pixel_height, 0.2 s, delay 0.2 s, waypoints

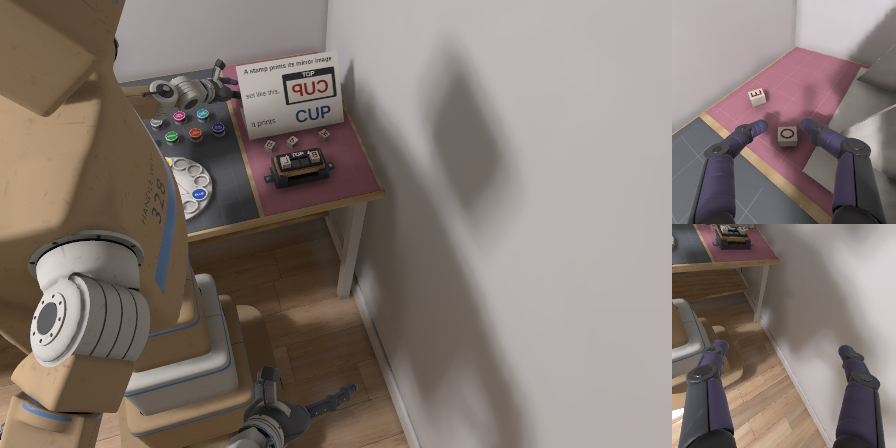R 4 832 245, 37 64 67, 93 -27 -24, 126, tips 0 -74 146, 0 74 147. L -211 1042 1155, 49 50 71, 82 0 -57, 37, tips 0 27 146, 0 -27 147. Base. Camera 1090, 5 83 55, 100 -6 0

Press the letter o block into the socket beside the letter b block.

R306380259 L240086047500501501501t500500500i500500500 B499500500
